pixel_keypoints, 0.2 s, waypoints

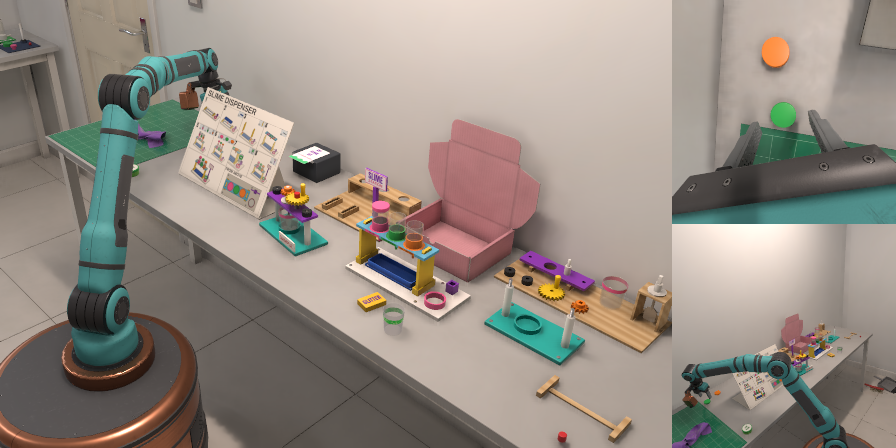R -413 -374 2515, 24 88 40, -40 47 -79, 66. Base. Camera 1838, 0 -86 -51

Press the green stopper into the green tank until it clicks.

R377303502393344502380356502 B500500500
